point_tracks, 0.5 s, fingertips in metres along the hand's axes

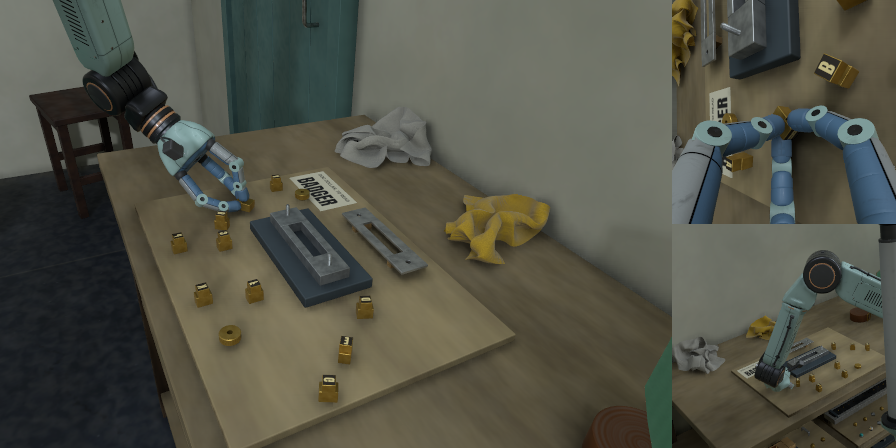R -157 -42 830, 70 69 19, -66 52 55, 8, tips 0 -8 143, 13 5 145, -13 5 145. Base. Camera 449, 5 -84 -53
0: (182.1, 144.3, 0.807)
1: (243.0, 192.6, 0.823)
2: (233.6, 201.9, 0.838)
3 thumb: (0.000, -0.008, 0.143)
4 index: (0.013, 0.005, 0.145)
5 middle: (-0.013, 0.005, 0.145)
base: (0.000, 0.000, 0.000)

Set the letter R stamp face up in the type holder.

0: (205.0, 117.2, 0.781)
1: (246.6, 184.6, 0.815)
2: (236.2, 188.6, 0.822)
3 thumb: (0.000, -0.003, 0.141)
4 index: (-0.002, 0.000, 0.137)
5 middle: (0.002, -0.001, 0.137)
